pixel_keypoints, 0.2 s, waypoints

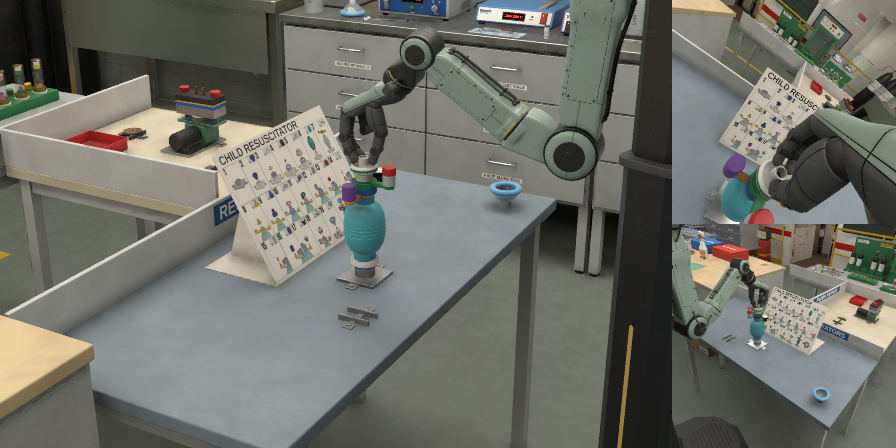R 57 -141 2175, 2 92 39, -81 -21 55, 18, tips 20 36 148, 32 73 150, 8 72 150, -14 52 67. Base. Camera 994, -2 -92 -39

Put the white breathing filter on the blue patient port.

R526310500538399498516392502t500495500i499507500m500508500r501497508 B500500500
